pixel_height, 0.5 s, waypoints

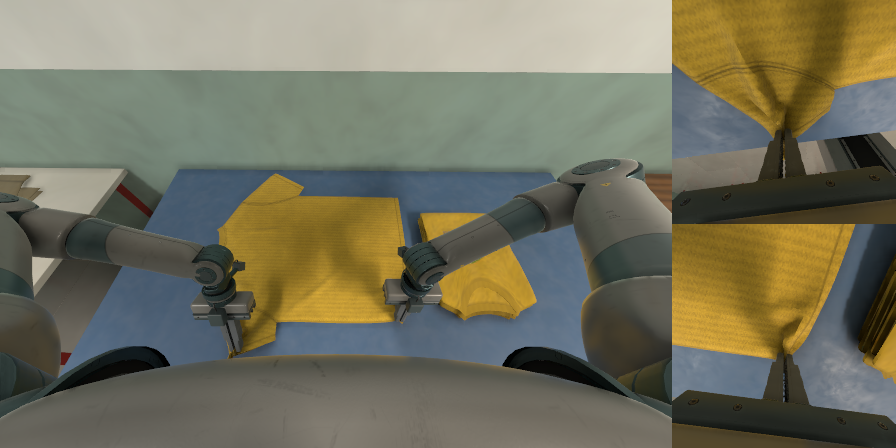R 184 688 139, 0 98 -20, 100 0 0, 3. L -264 672 64, 0 86 -51, 100 0 1, 5. Base. Head 0 56. Camera 715, 0 83 56, 100 0 0

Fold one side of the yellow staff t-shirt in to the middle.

R399312034494500500498 L235337055501499500497 B500500500 E501500
